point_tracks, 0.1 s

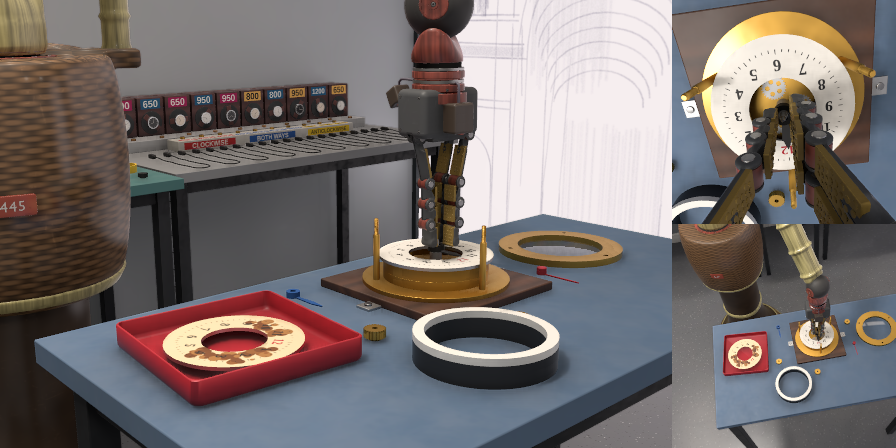R 128 8 1068, 2 97 23, 82 -15 56, 11. Camera 334, -1 -97 -23
0: (436.8, 135.0, 1.041)
1: (426.7, 231.1, 1.059)
2: (445.1, 227.4, 1.077)

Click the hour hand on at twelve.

0: (432.4, 146.8, 1.046)
1: (422.0, 242.1, 1.065)
2: (440.4, 238.3, 1.082)
